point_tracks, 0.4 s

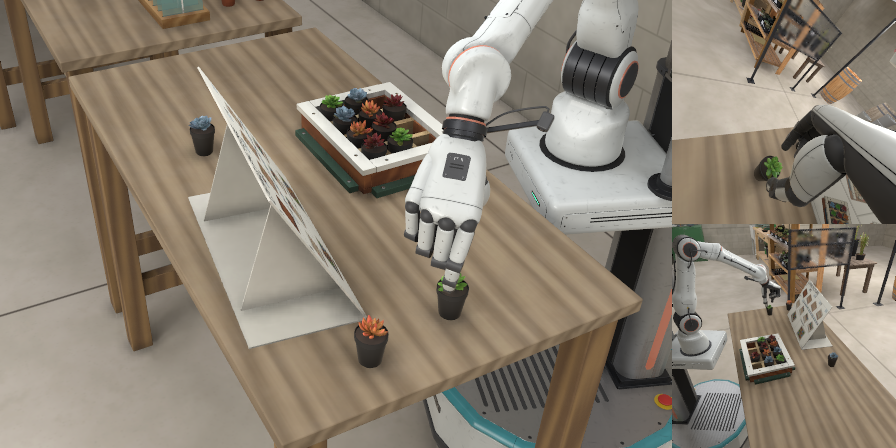R 181 63 1277, -2 80 59, -29 56 -77, 37, tips 21 26 177, 21 106 179, 9 62 105, -14 57 94, -30 55 85. Base. Camera 914, 1 -80 -60
0: (462.9, 199.3, 1.206)
1: (457.3, 253.0, 1.299)
2: (450.4, 275.6, 1.255)
3: (0.021, 0.026, 0.177)
4: (0.021, 0.106, 0.179)
5: (0.009, 0.062, 0.105)
6: (-0.014, 0.057, 0.094)
7: (-0.030, 0.055, 0.085)
base: (0.000, 0.000, 0.000)

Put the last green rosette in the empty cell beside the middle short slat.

0: (460.9, 214.6, 1.223)
1: (454.7, 269.0, 1.311)
2: (449.4, 286.7, 1.277)
3: (0.021, 0.034, 0.177)
4: (0.021, 0.095, 0.179)
7: (-0.030, 0.056, 0.084)
